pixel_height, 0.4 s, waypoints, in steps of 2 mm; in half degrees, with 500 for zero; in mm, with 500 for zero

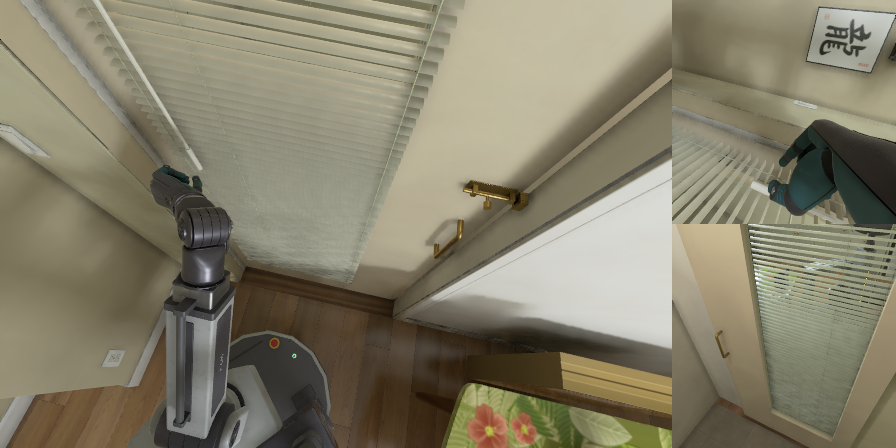R -316 602 381, 0 49 87, -100 0 0, 7, tips 15 29 122, 15 66 123, 6 36 87, -8 31 78, -18 32 71. Camera 1787, 5 91 42, 100 -5 0

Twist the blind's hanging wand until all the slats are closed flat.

R193163593501457500500t500500500i499500500m500500499r500500500l501500500
